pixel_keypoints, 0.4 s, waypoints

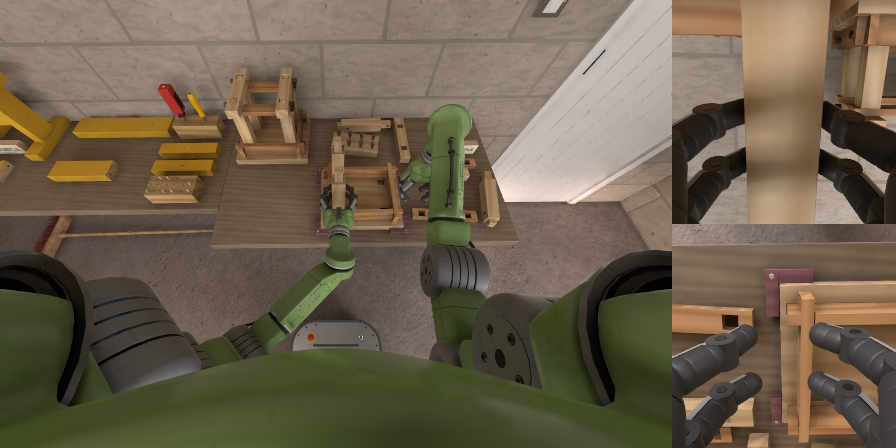R 239 -93 740, 0 46 89, -100 2 -2, 32, tips 18 -24 147, 18 24 146, -18 24 147, -18 -24 147. L 8 -104 792, 0 -81 58, -100 0 -1, 35, tips 18 25 146, 18 -26 146, -18 -26 146, -18 25 146. Base. Head 0 63. Camera 818, 0 -45 -89

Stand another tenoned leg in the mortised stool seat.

R591413500584452500570453500t500500500i500500501m500500500r500500500 L502499512495454511507454511t500473489i500540480m500540480r500462482 B500500500
